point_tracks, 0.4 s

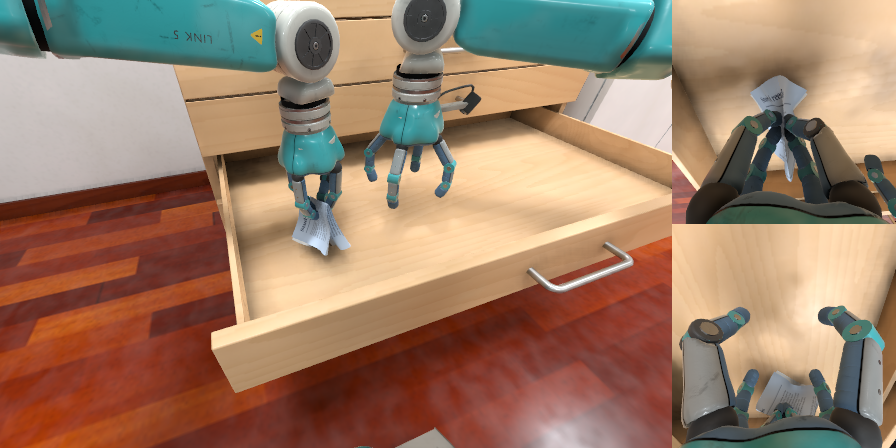R 107 -66 457, 5 76 65, -47 60 -65, 92, tips 0 -53 123, 53 0 123, 0 53 123, -53 0 123. L -27 -24 439, 6 76 65, 45 -60 66, 3, tips 0 6 124, 10 0 125, 0 -10 124, -7 0 125. Camera 607, 0 -77 -64
0: (413.5, 101.5, 0.378)
1: (414.6, 163.9, 0.493)
2: (392.0, 200.5, 0.420)
3: (0.000, -0.053, 0.123)
4: (0.053, 0.000, 0.123)
5: (0.000, 0.053, 0.123)
6: (-0.053, 0.000, 0.123)
10: (306.9, 129.1, 0.361)
11: (320.8, 202.3, 0.447)
12: (313.2, 211.1, 0.431)
13: (0.000, 0.006, 0.124)
14: (0.010, 0.000, 0.125)
15: (0.000, -0.010, 0.124)
16: (-0.007, 0.000, 0.125)

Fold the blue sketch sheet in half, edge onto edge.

0: (413.5, 101.5, 0.378)
1: (414.7, 163.9, 0.493)
2: (391.9, 200.6, 0.420)
10: (303.3, 129.5, 0.356)
11: (321.0, 201.5, 0.444)
12: (314.8, 209.7, 0.431)
13: (0.000, -0.021, 0.104)
14: (-0.028, 0.000, 0.093)
15: (0.000, 0.026, 0.094)
16: (0.028, 0.000, 0.092)
